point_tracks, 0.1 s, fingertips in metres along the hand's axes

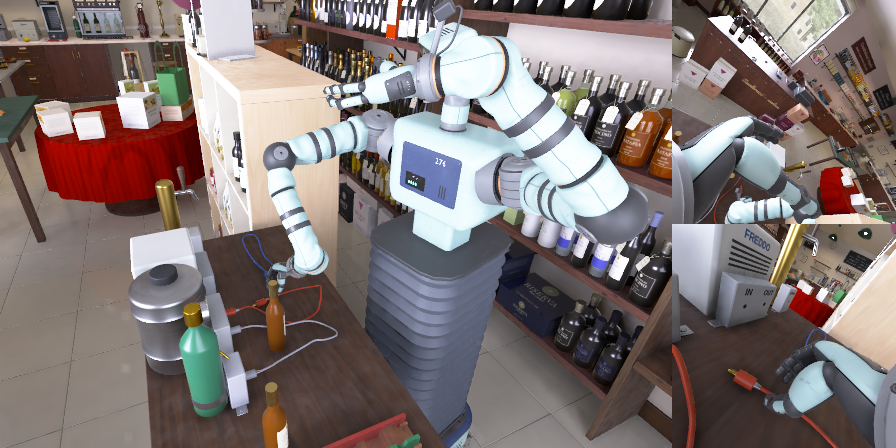R -186 194 1213, -33 87 38, -55 -50 67, 26, tips 13 20 104, 18 59 105, 3 58 105. L 30 -234 653, -49 -41 77, 79 -58 19, 81, tips 13 10 103, 18 -89 104, 3 -89 105. Base. Camera 822, 2 -86 -50
0: (284.0, 254.6, 1.168)
1: (276.0, 293.1, 1.197)
2: (269.2, 283.7, 1.228)
3 thumb: (0.013, 0.020, 0.104)
4 index: (0.018, 0.059, 0.105)
5 middle: (0.003, 0.058, 0.105)
10: (399.4, 88.9, 0.561)
11: (377.7, 60.9, 0.662)
12: (328.6, 93.0, 0.643)
13 thumb: (0.013, 0.010, 0.103)
14 index: (0.018, -0.089, 0.104)
15 middle: (0.003, -0.089, 0.105)
base: (0.000, 0.000, 0.000)

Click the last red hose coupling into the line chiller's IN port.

0: (277.9, 260.1, 1.166)
1: (270.1, 298.5, 1.196)
2: (263.4, 288.9, 1.227)
3 thumb: (0.012, 0.019, 0.105)
10: (398.9, 89.1, 0.560)
11: (377.3, 61.1, 0.662)
12: (328.1, 93.3, 0.643)
